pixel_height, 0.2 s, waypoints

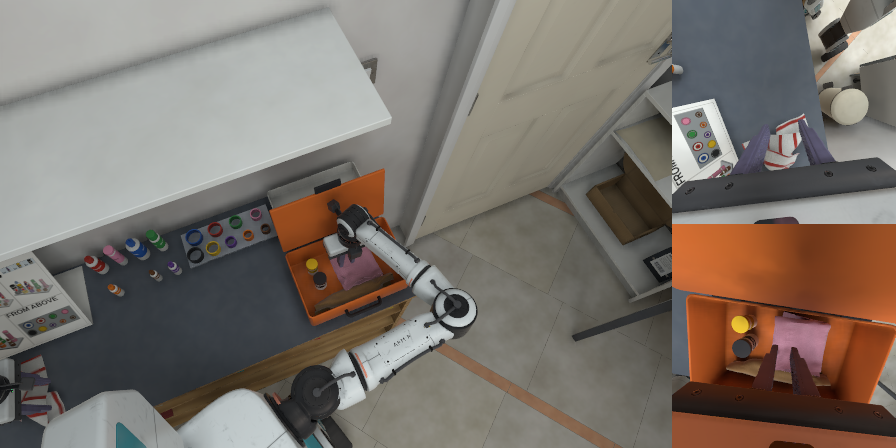R 22 1190 414, -5 100 -2, 92 6 39, 23. L -719 1149 54, 0 100 0, 29 0 -96, 53. Base. Camera 1281, 0 91 40, 100 1 0

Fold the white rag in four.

R345259093500500500500 L043394132 B500500500
